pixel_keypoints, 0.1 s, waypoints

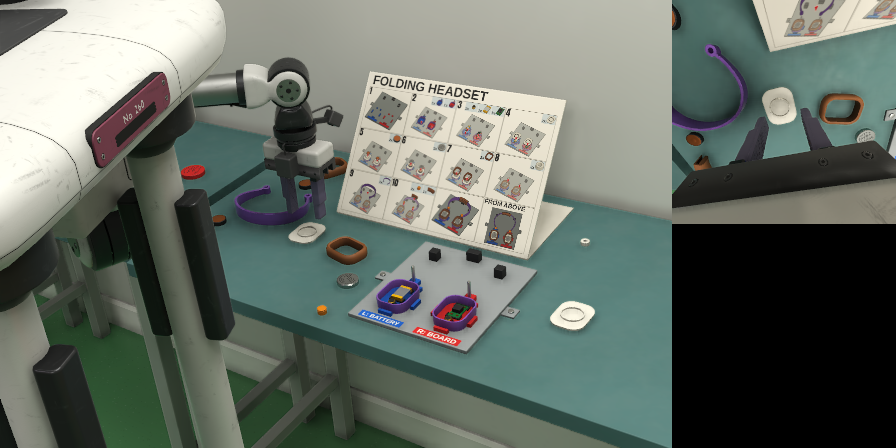R -50 -28 1587, 11 87 49, 83 19 -52, 46. Base. Camera 1546, -10 -86 -49

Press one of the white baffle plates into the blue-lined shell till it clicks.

R459391509453480508483491509 B500500500
